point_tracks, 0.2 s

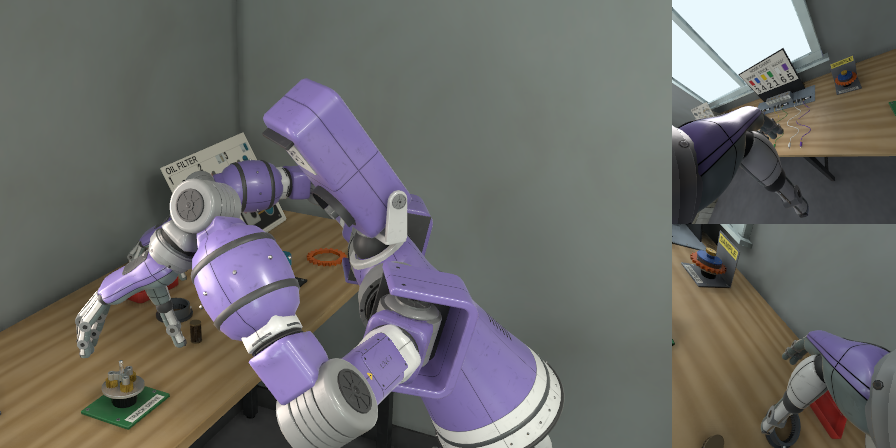R -397 112 1870, -1 93 37, -100 -3 5, 92, tips 15 -6 125, 24 100 125, 6 100 125, -10 40 66. L -271 156 1122, -1 93 36, 100 -1 7, 96, tips 15 12 123, 21 -106 124, 4 -106 125, -13 -107 122. Base. Camera 933, 1 -93 -36
0: (154.6, 223.3, 1.826)
1: (182.7, 274.0, 1.867)
2: (133.7, 272.1, 1.873)
3: (0.015, -0.006, 0.125)
4: (0.024, 0.100, 0.125)
5: (0.006, 0.100, 0.125)
6: (-0.010, 0.040, 0.066)
10: (127.0, 257.4, 1.078)
11: (177.4, 338.2, 1.126)
12: (90.0, 340.0, 1.118)
13: (0.015, 0.012, 0.123)
14: (0.021, -0.106, 0.124)
15: (0.004, -0.106, 0.125)
16: (-0.013, -0.107, 0.122)
base: (0.000, 0.000, 0.000)

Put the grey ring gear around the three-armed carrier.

0: (161.9, 214.9, 1.878)
1: (189.1, 264.6, 1.918)
2: (141.5, 262.4, 1.926)
4: (0.024, 0.100, 0.126)
5: (0.006, 0.101, 0.125)
6: (-0.010, 0.041, 0.065)
10: (127.0, 257.3, 1.078)
11: (177.4, 338.1, 1.125)
12: (90.0, 340.0, 1.118)
